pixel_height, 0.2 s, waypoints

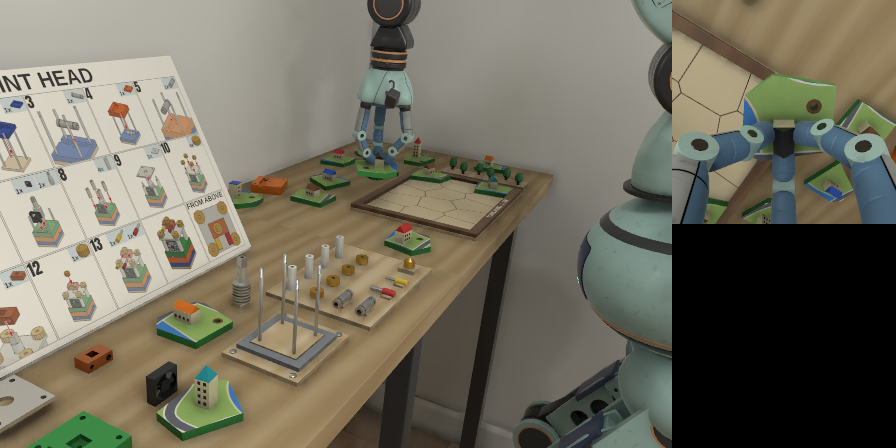R 94 276 1056, -1 100 0, -89 -1 46, 14, tips 0 -16 146, 13 8 147, -12 6 146. Base. Camera 380, 2 36 93, 100 -7 0

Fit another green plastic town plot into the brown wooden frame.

R404150104500574500486t500508496i492491495m507497497 B500500500
